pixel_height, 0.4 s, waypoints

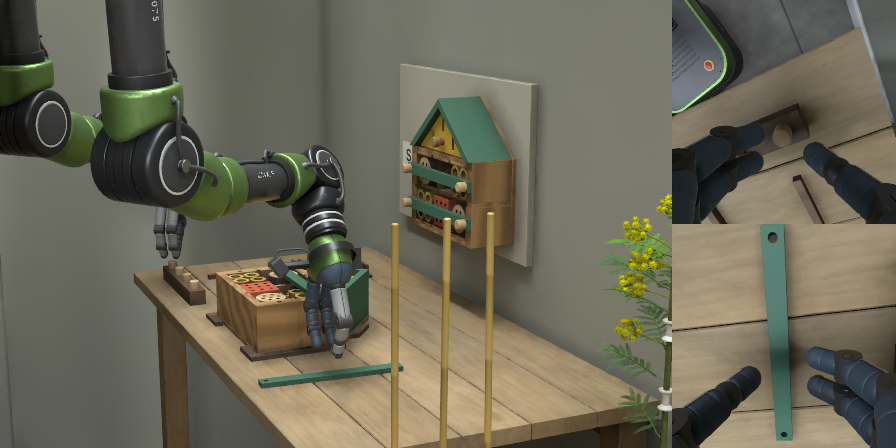R -11 503 1492, 1 100 -4, -36 4 93, 32, tips 0 -25 146, 12 24 147, -12 24 147. L -306 492 2008, -1 100 -9, 13 9 99, 27, tips 0 23 145, 12 -22 147, -12 -22 147. Base. Camera 555, 0 22 98, 100 1 0

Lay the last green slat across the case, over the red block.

R331352037500505500499t500500500i500500500m500501500 L172247063500500500499t500501500i500500500m500500500 B500500500
